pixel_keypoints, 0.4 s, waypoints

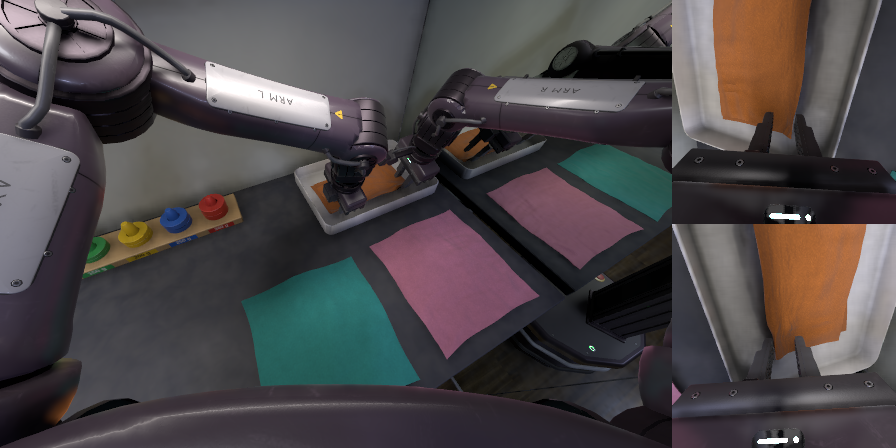R 183 -124 678, -9 31 95, -44 -87 24, 26. L 10 -52 622, -9 31 95, 44 87 -24, 26. Base. Head 0 52. Camera 494, 0 -61 -79

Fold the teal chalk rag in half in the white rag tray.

R591371422575427433566406435 L512411416510464428501441432 B500500500 E499500
